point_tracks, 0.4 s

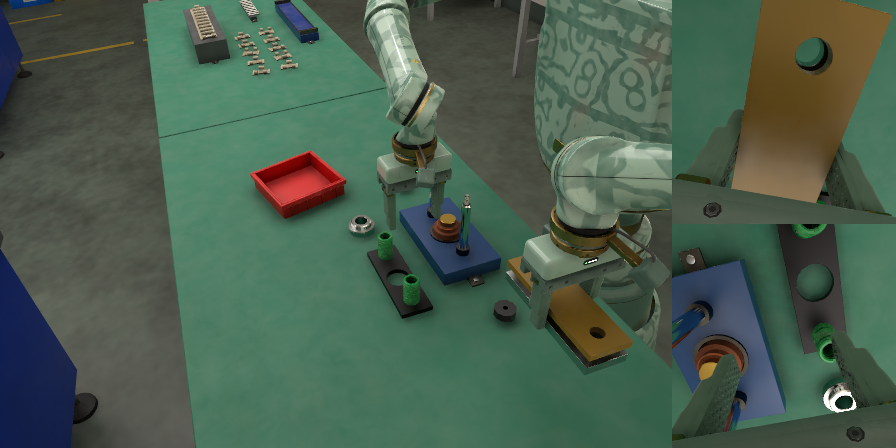R 133 -14 919, 8 78 62, -95 25 -19, 72. L 286 110 682, 9 77 63, -95 26 -18, 56. Base. Camera 687, -8 -78 -62
0: (413.3, 154.6, 0.845)
1: (437.0, 208.3, 0.928)
2: (387.7, 221.3, 0.910)
10: (578.3, 238.0, 0.606)
11: (533.6, 317.7, 0.675)
12: (585.6, 300.8, 0.688)
base: (0.000, 0.000, 0.000)

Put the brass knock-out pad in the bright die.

0: (445.3, 139.4, 0.883)
1: (459.1, 193.8, 0.963)
2: (425.1, 202.8, 0.951)
10: (579.1, 234.4, 0.604)
11: (537.8, 313.7, 0.673)
12: (582.8, 299.1, 0.685)
